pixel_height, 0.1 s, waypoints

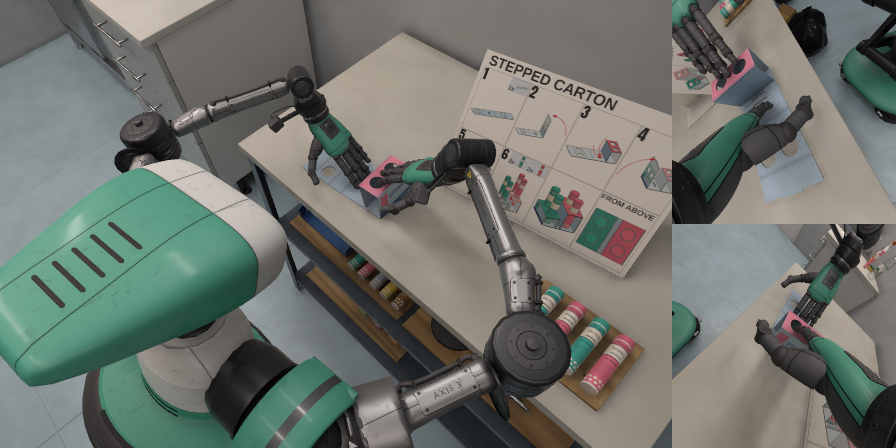R 93 807 589, 9 99 -8, -69 12 71, 64, tips 90 72 72, 27 144 96, 5 159 96, -18 145 98, -39 124 84. L -111 861 772, -21 96 18, -76 -27 59, 63, tips 90 -72 73, 26 -143 97, 5 -157 98, -18 -147 96, -39 -125 83. Base. Camera 878, -8 82 57, 99 10 0

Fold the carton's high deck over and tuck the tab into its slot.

R419204075497500497502t500500500i500500500m499505492r500499500l500500499 L325166007502499506485t500500501i500500500m499513514r500500499l500500500 B500500500
